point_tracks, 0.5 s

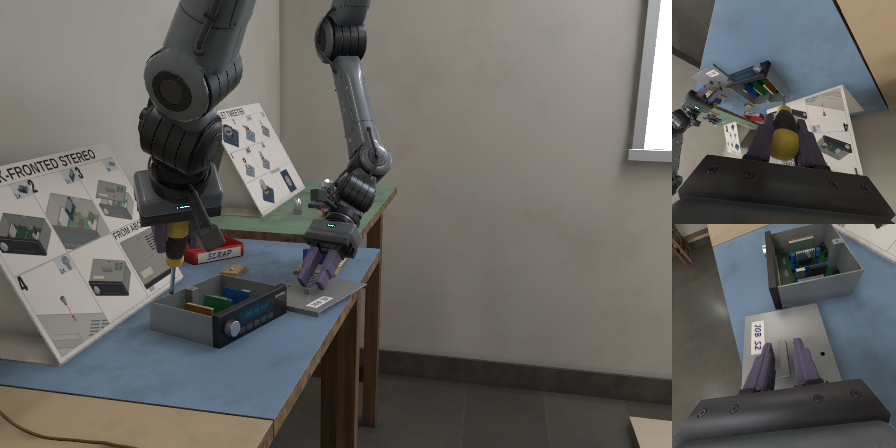R -43 102 1323, -39 77 -50, -87 -12 48, 28. L -206 17 922, -21 53 82, -93 15 -34, 30. Base. Camera 1262, 1 -97 -23
0: (336.8, 227.9, 1.384)
1: (323.0, 280.5, 1.312)
2: (300.9, 276.3, 1.335)
10: (177.9, 181.8, 0.824)
11: (155.1, 239.0, 0.914)
12: (193.9, 233.0, 0.931)
base: (0.000, 0.000, 0.000)

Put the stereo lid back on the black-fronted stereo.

0: (336.6, 229.2, 1.384)
1: (316.2, 280.6, 1.319)
2: (307.0, 278.8, 1.329)
10: (177.9, 182.0, 0.824)
11: (166.7, 237.2, 0.919)
12: (182.5, 234.8, 0.926)
